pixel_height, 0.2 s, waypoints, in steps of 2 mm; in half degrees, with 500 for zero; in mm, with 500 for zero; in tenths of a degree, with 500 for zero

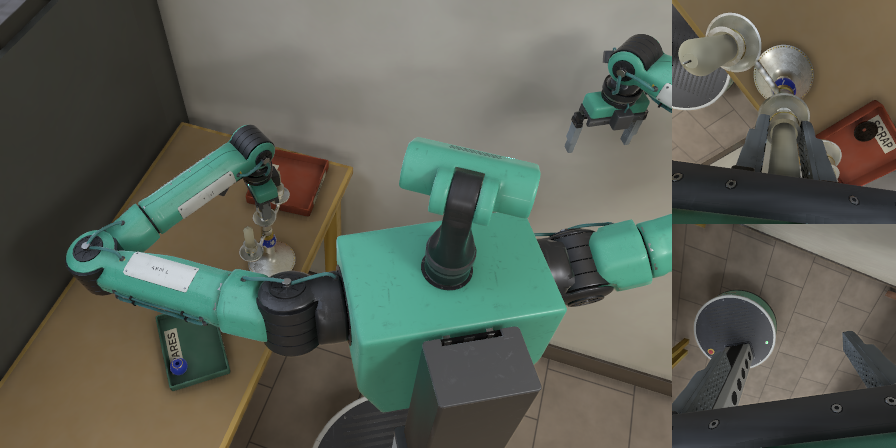R 521 976 919, 0 100 0, 98 0 17, 110. L -180 1189 917, 0 100 1, -45 0 89, 28. Base. Camera 2207, -1 81 59, 100 1 0

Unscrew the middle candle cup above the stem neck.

R597141616500500500500 L262208509500523500515 B500500500
